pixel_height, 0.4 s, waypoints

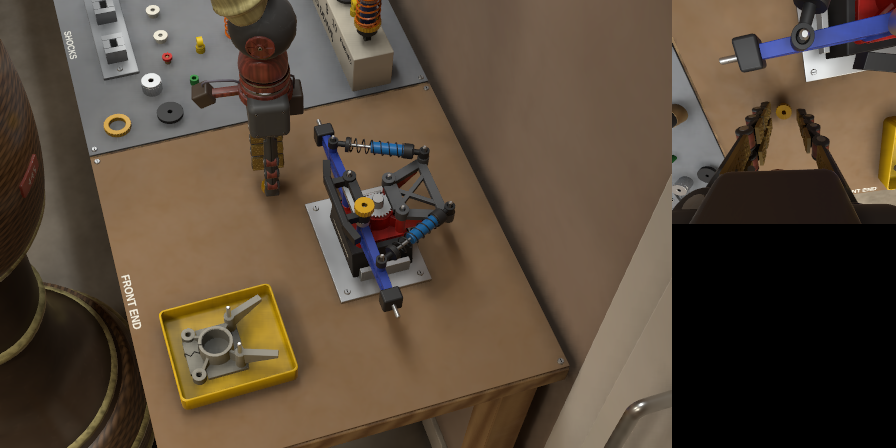R -66 1147 902, 0 100 -1, 16 -1 -99, 37. Camera 1191, 2 82 58, 100 -2 0

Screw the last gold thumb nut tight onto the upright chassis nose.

R269178027
